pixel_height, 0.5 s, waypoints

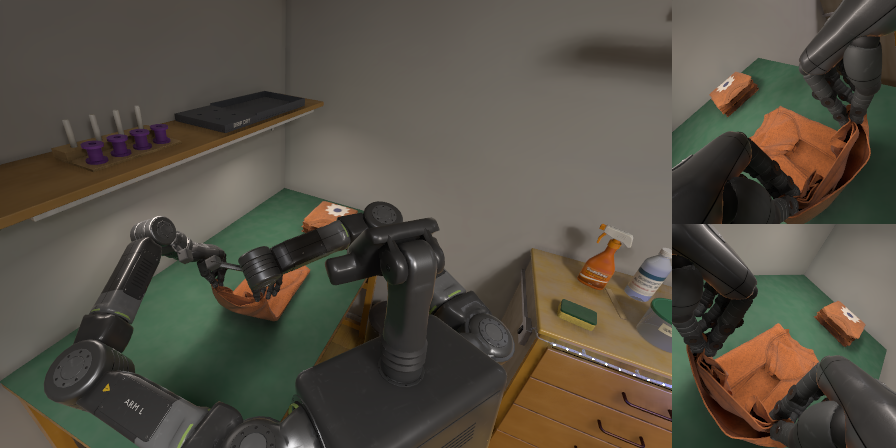R -153 635 654, -11 99 5, 3 -5 100, 0, tips 13 41 125, 22 51 126, 5 54 125, -13 47 121, -28 49 110. L -268 633 690, 12 99 -4, -68 5 -73, 0, tips 15 -42 124, 22 -52 126, 6 -50 125, -12 -47 122, -28 -49 109. Base. Camera 776, 4 52 85, 100 -8 0

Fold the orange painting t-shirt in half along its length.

R262283156499501500501t507541476i496476488m500490495r500500500l500500500 L222271157499498500500t506461476i496526487m499510494r500500500l500499500 B500500500
